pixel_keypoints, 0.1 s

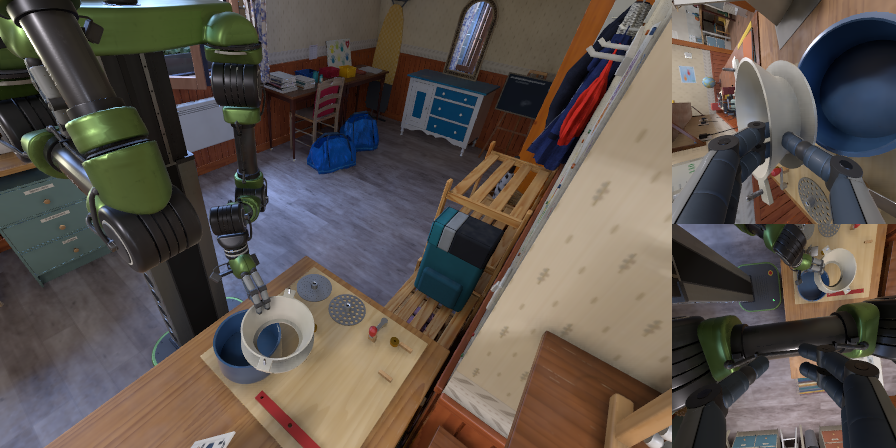R -406 -157 482, -7 78 62, 77 44 -47, 32, tips 0 -25 146, 12 24 147, -12 24 147. L -190 209 809, 45 88 -13, -41 34 85, 0, tips 0 5 142, 12 -10 146, -12 -8 146. Base. Camera 1654, 7 -78 -62

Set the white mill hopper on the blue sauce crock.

R191208500226336502240353498t500500500i500501500m500501500 L405545527417611517417609516t500469477i500537475m500534477 B500500500
